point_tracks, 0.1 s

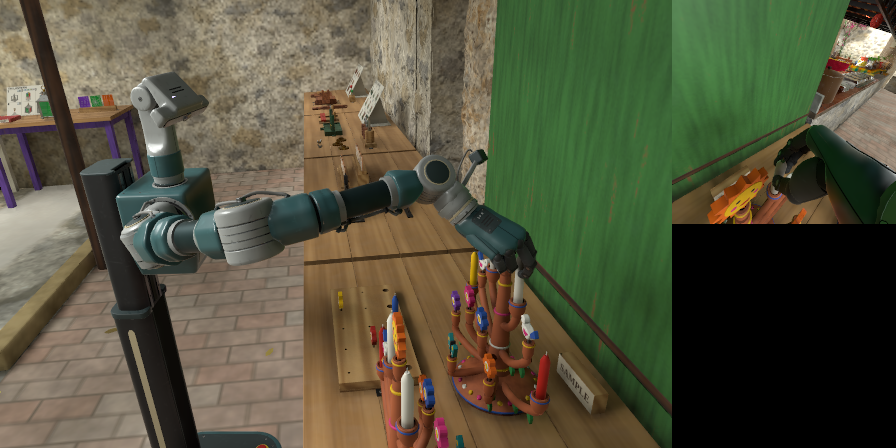R 324 75 861, 48 72 49, 54 20 -82, 8, tips 15 34 124, 24 58 126, 6 57 125, -10 42 56, -22 42 51. Base. Camera 759, -6 -91 -40
0: (496.5, 216.1, 0.802)
1: (511.5, 263.4, 0.873)
2: (525.0, 267.7, 0.849)
3: (0.015, 0.034, 0.124)
4: (0.024, 0.058, 0.126)
5: (0.006, 0.057, 0.125)
6: (-0.010, 0.042, 0.056)
7: (-0.022, 0.042, 0.051)
base: (0.000, 0.000, 0.000)

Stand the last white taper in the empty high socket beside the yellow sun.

0: (496.3, 218.7, 0.804)
1: (513.2, 266.2, 0.872)
2: (522.7, 269.3, 0.855)
3: (0.016, 0.047, 0.121)
4: (0.022, 0.050, 0.123)
5: (0.006, 0.053, 0.124)
6: (-0.011, 0.043, 0.056)
7: (-0.021, 0.041, 0.051)
